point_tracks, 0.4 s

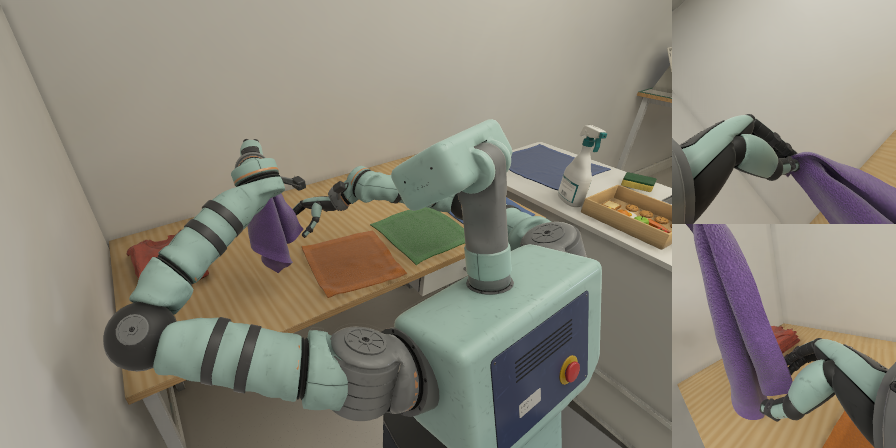R -98 12 988, -51 85 -14, -73 -35 59, 46, tips 12 10 104, 18 69 105, 4 68 105. L -177 -125 846, -19 23 95, 26 95 -18, 0, tips 13 -31 105, 18 -43 106, 6 -43 104. Base. Camera 1523, -4 -84 -55
0: (320.9, 188.1, 1.004)
1: (305.2, 232.6, 0.968)
2: (287.7, 223.4, 1.007)
3: (0.012, 0.010, 0.104)
4: (0.018, 0.069, 0.105)
5: (0.004, 0.068, 0.105)
10: (252.6, 141.3, 0.731)
11: (254.1, 169.5, 0.844)
12: (252.1, 161.0, 0.847)
13: (0.013, -0.031, 0.105)
14: (0.018, -0.043, 0.106)
15: (0.006, -0.043, 0.104)
base: (0.000, 0.000, 0.000)

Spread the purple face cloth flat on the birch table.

0: (320.9, 188.1, 1.004)
1: (304.9, 232.5, 0.969)
2: (287.9, 223.5, 1.006)
3: (0.012, 0.012, 0.104)
4: (0.018, 0.067, 0.105)
5: (0.004, 0.067, 0.105)
10: (252.6, 141.1, 0.731)
11: (254.1, 169.5, 0.844)
12: (252.1, 160.9, 0.847)
13: (0.017, -0.066, 0.086)
14: (0.015, -0.018, 0.092)
15: (0.004, -0.035, 0.099)
base: (0.000, 0.000, 0.001)
